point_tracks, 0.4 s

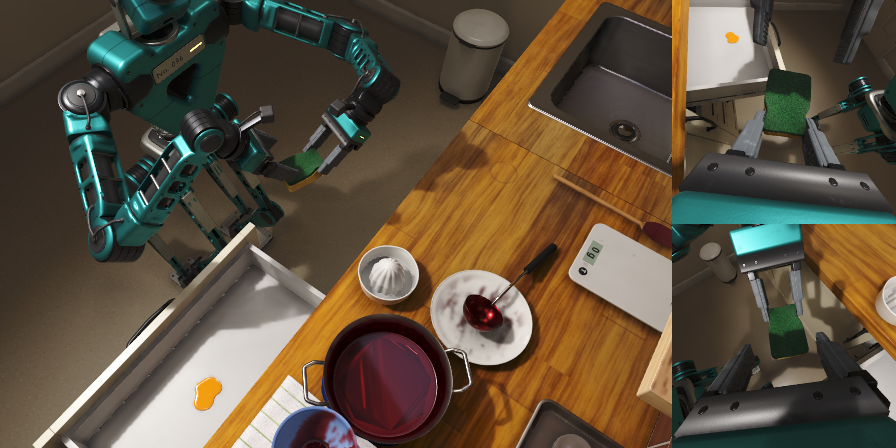R -115 -134 1082, 55 12 83, 51 74 -44, 86. L -40 -141 1151, -63 67 38, -53 -74 43, 52. Camera 1910, 2 -52 -85
0: (237.7, 143.2, 0.983)
1: (267.0, 140.0, 1.105)
2: (291.0, 175.6, 1.059)
10: (352.2, 116.5, 1.105)
11: (308.2, 146.8, 1.166)
12: (325.1, 169.5, 1.135)

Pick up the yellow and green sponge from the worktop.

0: (237.6, 143.1, 0.983)
1: (267.0, 139.8, 1.106)
2: (291.1, 175.3, 1.059)
10: (350.3, 117.6, 1.102)
11: (306.2, 146.6, 1.165)
12: (321.6, 169.6, 1.134)
